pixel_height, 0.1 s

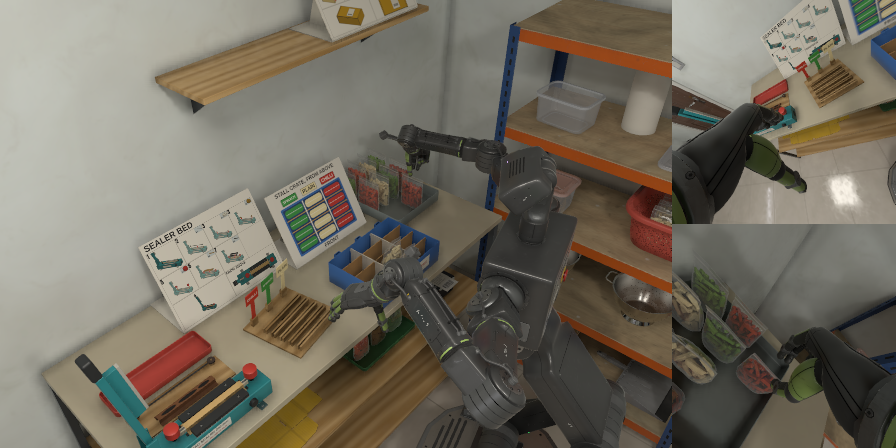R 248 1195 1923, 0 100 -1, 47 1 88, 33, tips 15 23 124, 24 71 126, 6 71 125, -10 40 66, -21 39 59. L 24 1016 983, 0 100 0, 88 0 -48, 96, tips 15 12 123, 21 -106 124, 4 -106 125, -13 -107 122, -28 -104 102. Base. Camera 1361, -2 60 80, 100 4 0

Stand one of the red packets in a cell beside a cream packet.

R411175138500501501501t500500500m500500500r500500499l500500500 L361318344 B500500500
